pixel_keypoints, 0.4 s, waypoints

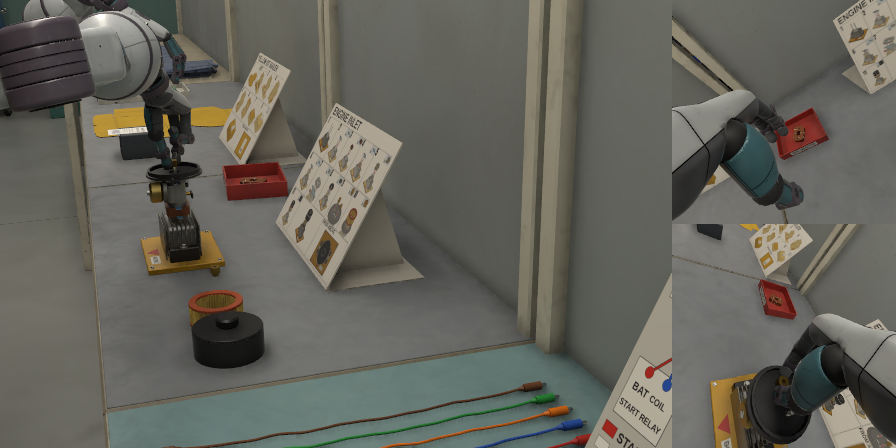R -331 -133 1791, 3 95 32, 41 -30 86, 3, tips 22 41 152, 24 76 154, 8 53 89. L -437 -352 2128, 2 95 32, -96 10 -24, 80, tips 21 -8 153, 34 -108 155, 9 -108 154. Base. Camera 628, -3 -95 -31

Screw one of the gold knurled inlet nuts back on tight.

R330312500332401503339399497t501510497i502487496m500500493 L314204500298282500337278499t500500500i501500500m500500500 B500500500
